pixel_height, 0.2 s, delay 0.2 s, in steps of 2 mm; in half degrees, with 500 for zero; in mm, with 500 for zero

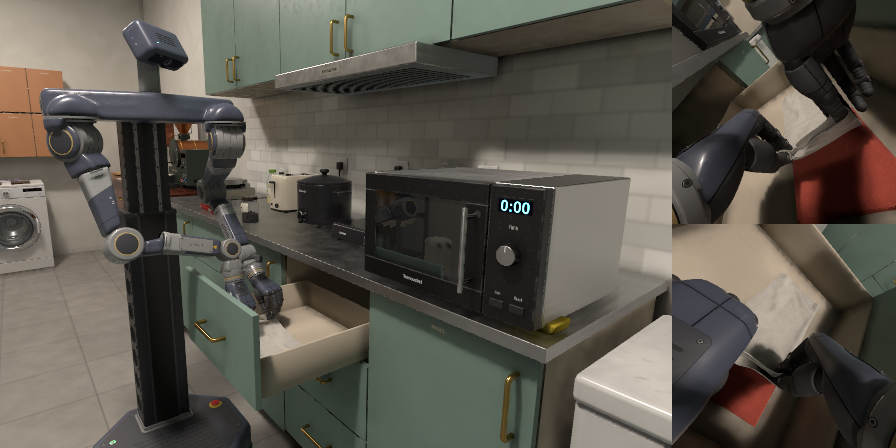R -296 571 1273, -20 95 22, 65 30 -70, 0, tips 14 40 125, 22 51 126, 4 49 126, -13 47 121, -28 49 109. L -223 577 1339, 16 98 -15, -69 22 69, 0, tips 12 -39 125, 19 -50 126, 4 -52 126, -13 -47 121, -27 -49 109. Camera 1271, 0 19 98, 100 0 0

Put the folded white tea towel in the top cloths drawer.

R241321350500500501500t502521492i498487495m501494497r500500500l500501500 L267315346501501500501t505475490i500513495m500508496r500500501l500500500
